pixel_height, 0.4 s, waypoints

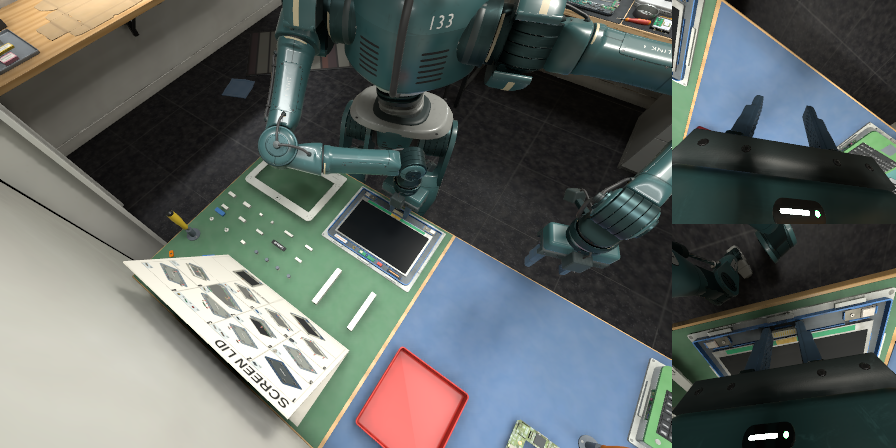R 149 777 456, 0 100 0, 80 0 -60, 33. L 412 628 232, 0 100 0, 96 0 -29, 56. Base. Camera 802, -4 88 47, 100 4 0

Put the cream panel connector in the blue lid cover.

R398211019500500500468 B500500500
